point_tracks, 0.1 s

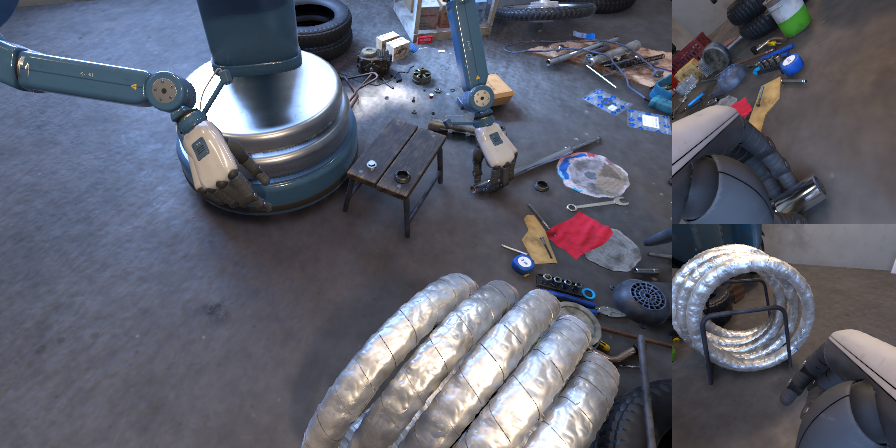R -163 -72 927, 58 47 67, 15 74 -66, 39, tips 21 24 176, 21 108 178, 9 61 105, -14 57 94, -30 55 84. L 492 -135 1371, 6 67 74, -46 -64 62, 29, tips 22 -39 179, 30 -89 179, 6 -90 178, -18 -89 173, -39 -77 155. Camera 1002, -3 -64 -77
0: (222.4, 160.4, 0.847)
1: (262.4, 182.1, 0.947)
2: (263.3, 200.3, 0.908)
3: (0.021, 0.024, 0.176)
4: (0.021, 0.108, 0.178)
5: (0.009, 0.061, 0.105)
6: (-0.014, 0.057, 0.094)
7: (-0.030, 0.055, 0.084)
10: (490.6, 153.9, 1.283)
11: (477.9, 178.3, 1.387)
12: (487.9, 186.8, 1.356)
13: (0.022, -0.039, 0.179)
14: (0.030, -0.089, 0.179)
15: (0.006, -0.090, 0.178)
16: (-0.018, -0.089, 0.173)
17: (-0.039, -0.077, 0.155)

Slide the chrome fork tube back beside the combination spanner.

4: (0.021, 0.108, 0.179)
6: (-0.014, 0.058, 0.093)
7: (-0.030, 0.056, 0.084)
10: (490.2, 155.2, 1.284)
11: (479.8, 181.3, 1.382)
12: (486.3, 186.7, 1.362)
13: (0.022, -0.055, 0.177)
14: (0.029, -0.089, 0.178)
